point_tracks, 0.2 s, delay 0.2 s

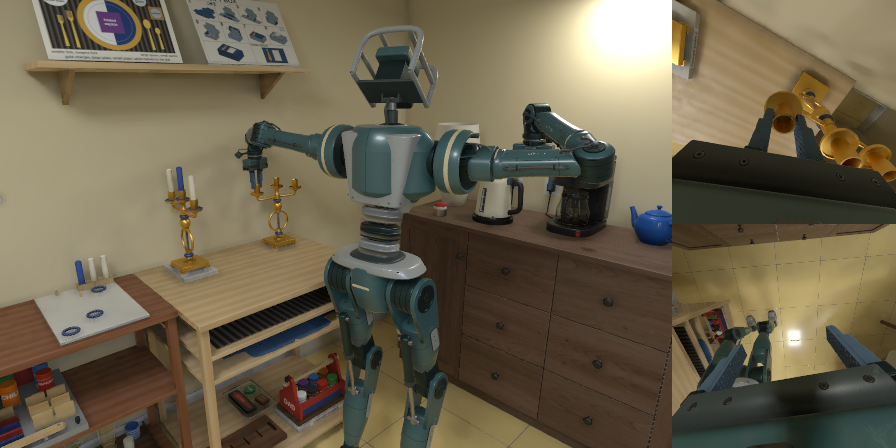R 599 -126 1399, 1 96 29, 77 17 -61, 110. L -352 -171 2007, 2 96 28, 57 -24 78, 29. Base. Camera 696, -2 -96 -28
0: (532.9, 143.1, 1.365)
1: (507.4, 179.9, 1.439)
2: (550.9, 184.8, 1.360)
10: (253.9, 157.4, 1.973)
11: (259.6, 183.5, 2.026)
12: (251.8, 185.4, 1.988)
base: (0.000, 0.000, 0.000)

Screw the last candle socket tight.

0: (533.0, 143.2, 1.364)
1: (507.5, 179.9, 1.438)
2: (551.0, 184.8, 1.359)
10: (253.8, 157.4, 1.972)
11: (259.8, 184.4, 2.007)
12: (251.4, 184.6, 2.005)
